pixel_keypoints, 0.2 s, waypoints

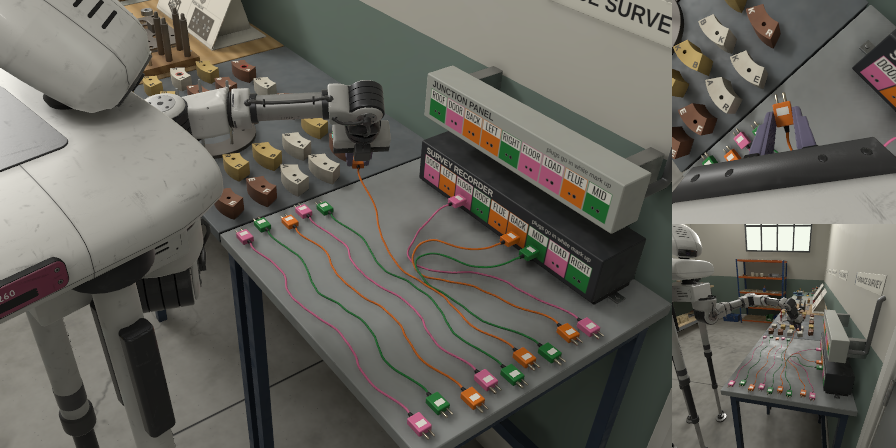R 46 -135 1547, -4 38 92, 100 -5 6, 24. Base. Camera 941, 0 -80 -60

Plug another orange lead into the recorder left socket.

R532350490527393492537394489 B500499500
